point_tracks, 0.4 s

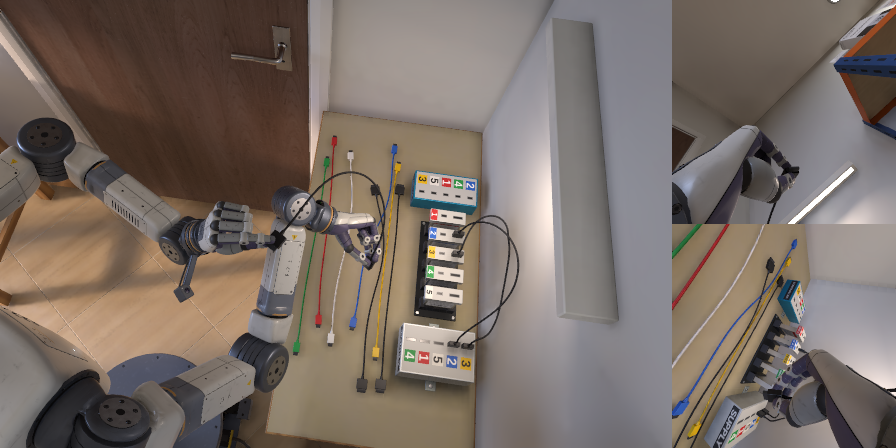R 71 73 1102, 47 84 26, 67 -54 52, 2, tips 15 36 124, 24 54 125, 6 53 126, -10 40 57, -21 41 52. L -110 26 823, 98 5 -17, 15 28 95, 0, tips 15 -37 124, 16 -55 126, 7 -45 63, -10 -43 56, -22 -42 51. Base. Camera 2000, 4 -40 -91
0: (341.9, 209.8, 1.071)
1: (364.9, 259.8, 1.097)
2: (371.3, 254.0, 1.108)
3: (0.015, 0.036, 0.124)
4: (0.024, 0.054, 0.125)
5: (0.006, 0.053, 0.126)
6: (-0.010, 0.040, 0.057)
7: (-0.021, 0.041, 0.052)
10: (197.0, 234.9, 0.843)
11: (268.7, 240.6, 0.832)
12: (265.3, 237.5, 0.813)
13: (0.015, -0.037, 0.124)
14: (0.016, -0.055, 0.126)
15: (0.007, -0.045, 0.063)
16: (-0.010, -0.043, 0.056)
17: (-0.022, -0.042, 0.051)
base: (0.000, 0.000, 0.000)

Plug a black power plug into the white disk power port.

0: (352.6, 210.5, 1.018)
1: (383.7, 256.7, 1.054)
2: (386.5, 250.2, 1.068)
3: (0.017, 0.060, 0.115)
4: (0.021, 0.041, 0.121)
5: (0.005, 0.041, 0.120)
6: (-0.010, 0.043, 0.056)
7: (-0.021, 0.041, 0.051)
10: (200.4, 239.6, 0.864)
11: (271.5, 241.9, 0.863)
12: (268.8, 243.1, 0.843)
13: (0.018, -0.058, 0.115)
14: (0.020, -0.033, 0.116)
15: (0.006, -0.045, 0.063)
16: (-0.010, -0.043, 0.055)
